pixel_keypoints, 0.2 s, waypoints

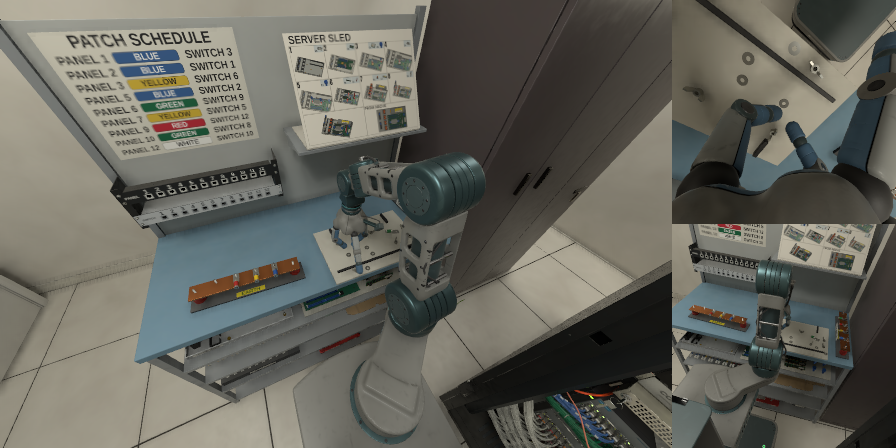R 46 69 789, 0 71 70, -98 16 -16, 14, tips 0 -16 157, 124 0 138, 0 16 158, -124 0 138. Base. Camera 675, 0 -71 -70

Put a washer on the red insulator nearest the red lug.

R514501529518535527506537525t500499500i500500500m500500500r500500500 B500500500
